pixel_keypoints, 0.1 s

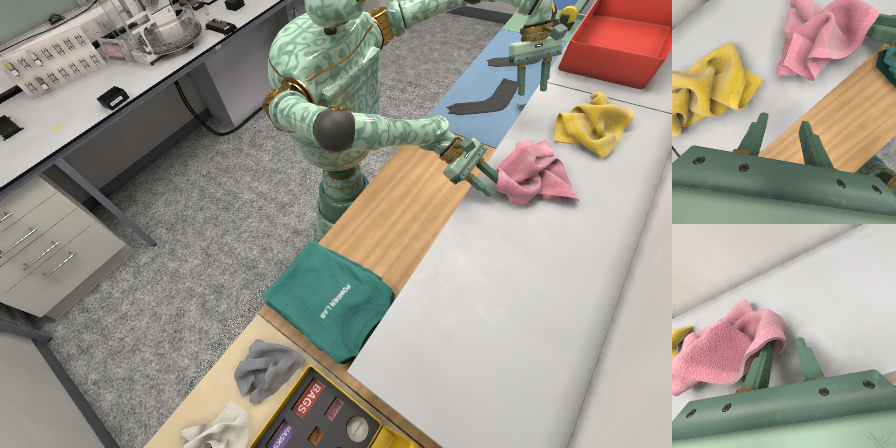R 403 -98 853, 76 65 3, -63 74 -22, 34. L 535 -369 902, 22 85 47, -97 14 20, 44. Base. Camera 1054, -12 -55 -82

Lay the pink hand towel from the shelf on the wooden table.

R627402494667437494656459494 L697224500
